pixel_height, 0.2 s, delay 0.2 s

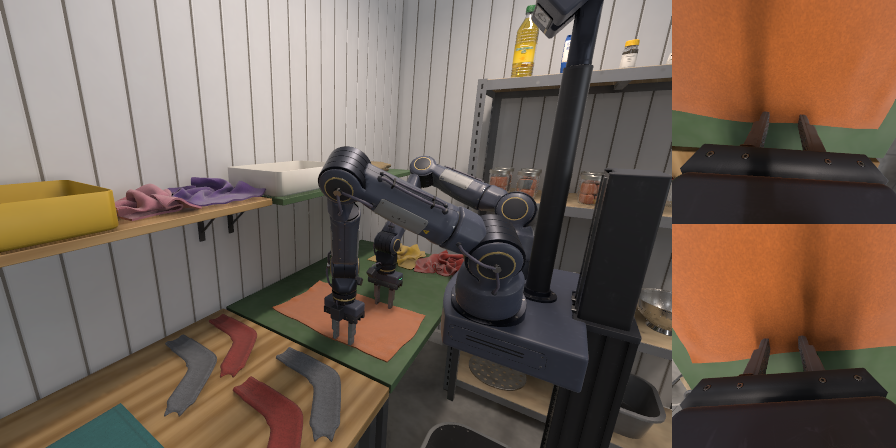R 172 567 1017, -1 100 1, -81 -1 58, 41. L 25 567 815, 0 100 0, 81 0 -58, 41. Base. Camera 585, 0 27 96, 100 -1 0

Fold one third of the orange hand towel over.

R383303013500500500497 L343337013500500500496 B500500500
